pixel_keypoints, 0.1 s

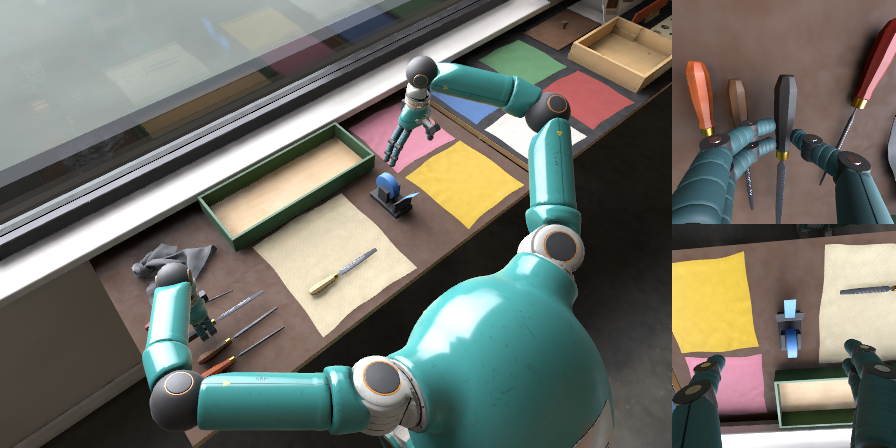R 201 -206 1239, 2 60 80, -79 49 -35, 126, tips 0 -75 146, 12 74 147, -12 74 147. L -334 258 1158, 3 60 80, -62 -62 49, 13, tips 0 15 143, 12 -16 146, -12 -15 146. Base. Camera 1119, -2 -60 -80

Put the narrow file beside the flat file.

R578332500 L360605489370635487375643493t500482492i500515494m500514495
